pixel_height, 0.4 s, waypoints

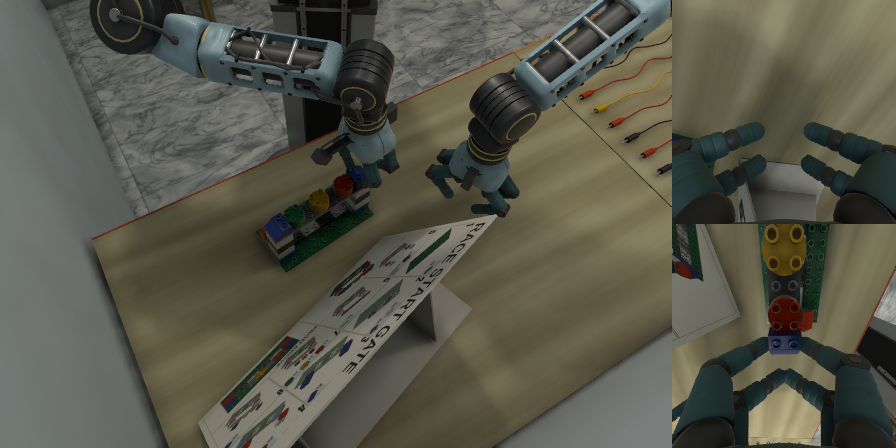R 54 676 475, 8 99 9, -59 -2 81, 25, tips 19 -20 130, 19 21 131, -19 5 125, -19 -5 126. L 218 711 437, 0 100 0, 82 0 -57, 33, tips 19 25 109, 19 -24 109, -19 -25 109, -19 24 109. Base. Camera 792, 0 88 48, 100 0 0

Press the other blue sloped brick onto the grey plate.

R365171102500500500485t500524490i500461478m500480487r500520487 L464198081500500500499t500500500i500500500m500499500r500501500 B500500500
